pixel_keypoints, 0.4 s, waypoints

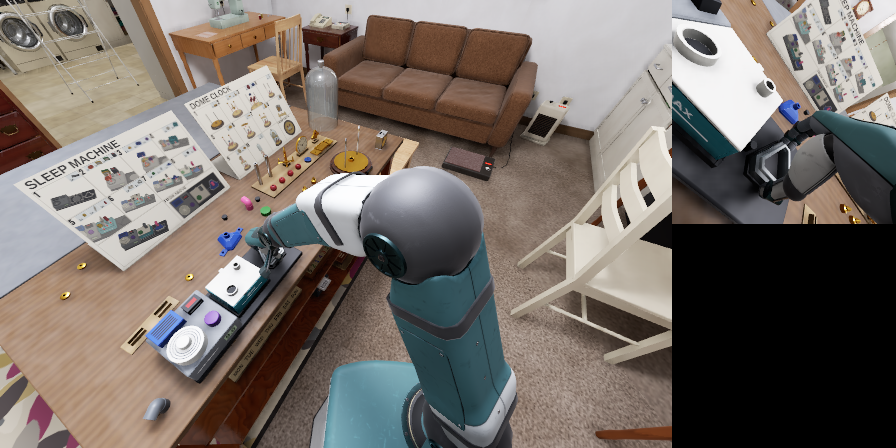R -195 82 736, 11 50 86, -86 -38 33, 61, tips 15 8 125, 21 84 126, 4 84 125. Base. Head 7 50. Camera 653, 0 -65 -76

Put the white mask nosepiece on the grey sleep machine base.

R416513503445552500421531505t500494500i500505500m500505500 B500500500 E501500
